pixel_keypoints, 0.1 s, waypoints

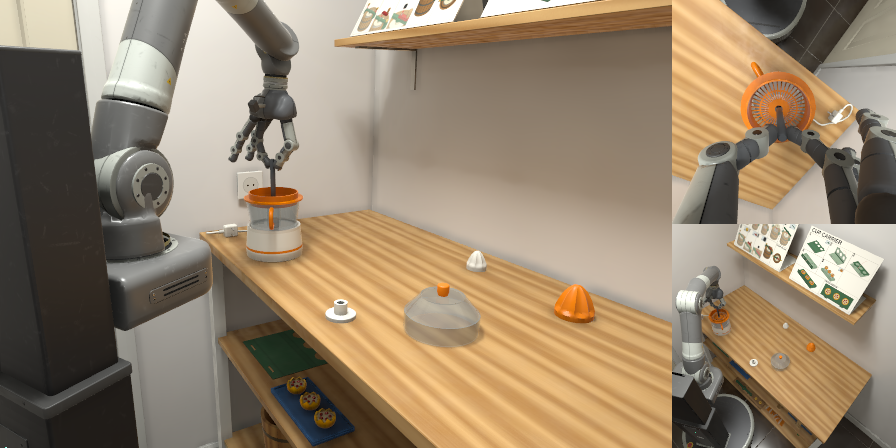R -162 -162 1286, -8 95 29, -88 -21 44, 7, tips 0 -19 175, 30 100 174, 0 11 178, -30 94 177. Camera 434, 1 -96 -26

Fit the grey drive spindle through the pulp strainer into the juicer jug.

R439352504439424507433421504t500511496i500500500m500484493r500501500
